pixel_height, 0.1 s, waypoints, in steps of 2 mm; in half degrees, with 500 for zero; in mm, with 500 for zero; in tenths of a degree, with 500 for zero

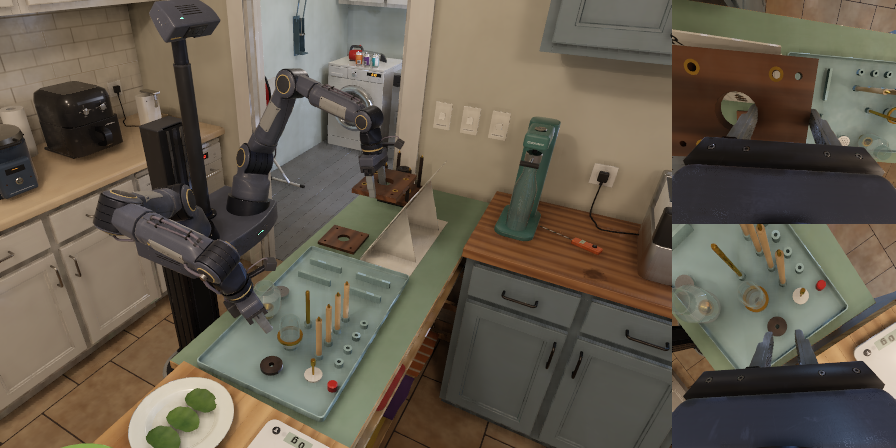R -157 759 813, 33 92 20, 51 0 -86, 31. L 143 653 1311, 17 98 -10, -46 -1 -89, 71. Base. Camera 1817, 1 51 86, 100 -2 0

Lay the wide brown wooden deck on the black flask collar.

R263321529 L381181575501498499490 B500499500
